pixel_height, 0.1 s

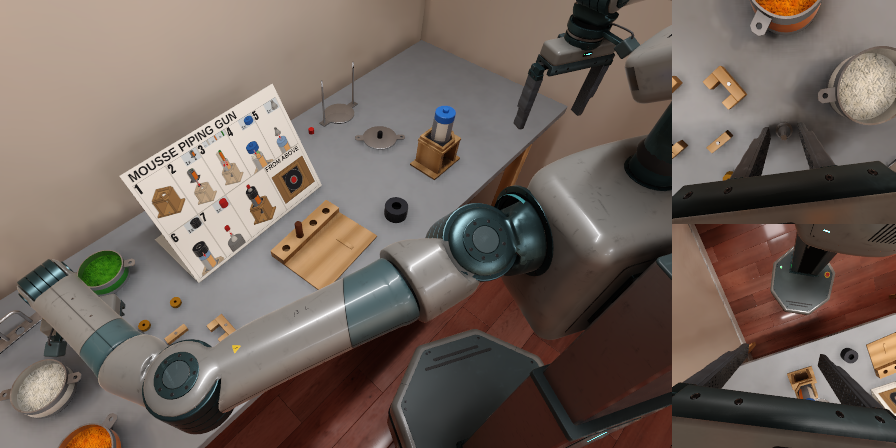R 433 590 736, 0 100 0, -96 0 -29, 128. L -493 871 352, 0 100 -1, -97 0 -24, 51. Base. Camera 888, -2 79 61, 100 3 0

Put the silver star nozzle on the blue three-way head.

R548114298500500500500 L116346017500500500466 B500500500
